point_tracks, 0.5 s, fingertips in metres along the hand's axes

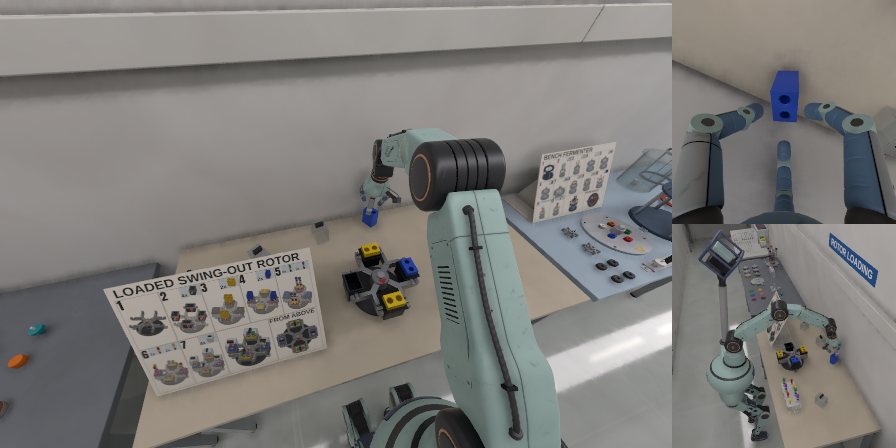R 136 -76 867, -5 52 85, -98 14 -15, 54, tips 0 -35 147, 30 17 146, -31 18 146. Base. Camera 683, 0 -69 -73
0: (376.6, 182.2, 0.765)
1: (379.2, 202.0, 0.872)
2: (360.8, 204.5, 0.861)
3 thumb: (0.000, -0.035, 0.147)
4 index: (0.030, 0.017, 0.146)
5 middle: (-0.031, 0.018, 0.146)
base: (0.000, 0.000, 0.000)

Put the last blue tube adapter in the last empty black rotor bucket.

0: (376.2, 183.5, 0.769)
1: (378.8, 203.0, 0.876)
2: (360.6, 205.5, 0.865)
